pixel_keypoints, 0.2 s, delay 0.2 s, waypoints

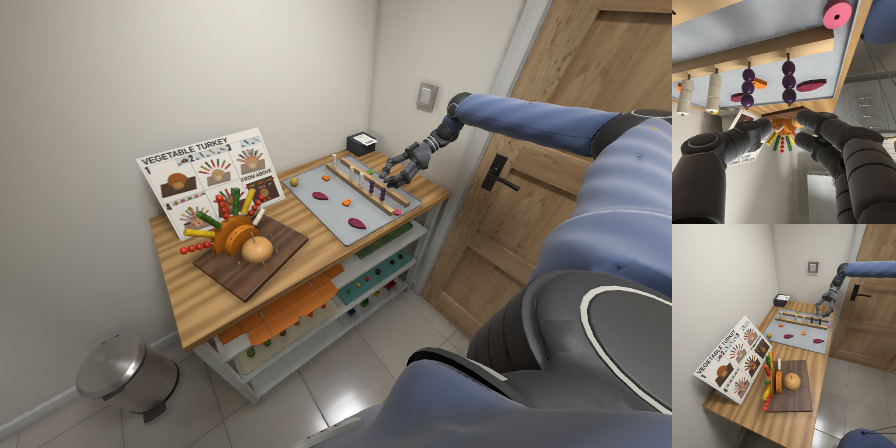R 194 -174 931, -79 59 18, 30 62 -72, 27, tips 0 -25 176, 15 24 178, -15 24 178. Base. Camera 665, 0 -72 -69

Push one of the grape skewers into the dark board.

R580405518551430517557440520t500501500i500499500m500500500 B500500500
